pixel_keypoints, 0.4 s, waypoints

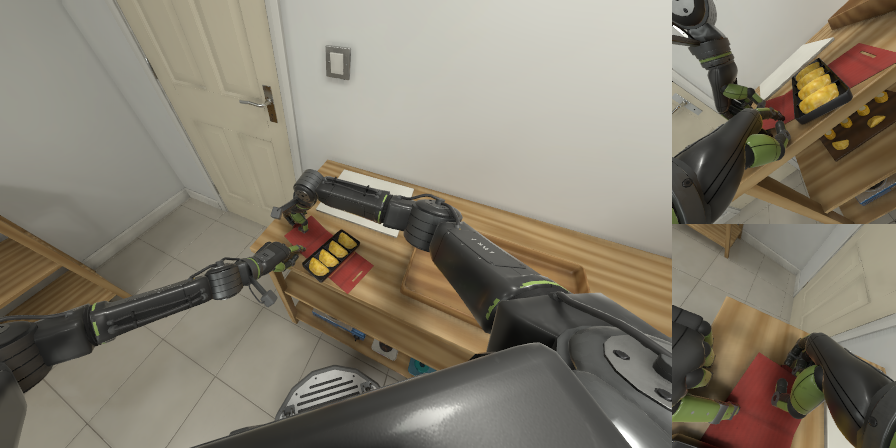R -123 16 739, 14 73 67, -72 -39 57, 9, tips 18 30 106, 18 64 108, 7 43 74, -10 40 66, -22 39 60. L -145 125 684, 16 41 90, -51 81 -28, 0, tips 32 -78 94, 29 -110 121, 5 -40 64, -10 -38 59, -22 -38 54. Base. Head -14 50. Camera 593, 0 -64 -77

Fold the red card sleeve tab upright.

R457468490464510511460505500t500499500i500500500m500501500r500500500l500500500 L436543511449566507453557508t500500500i497512504m500500500r500501500l500500501 B500500500 E501500
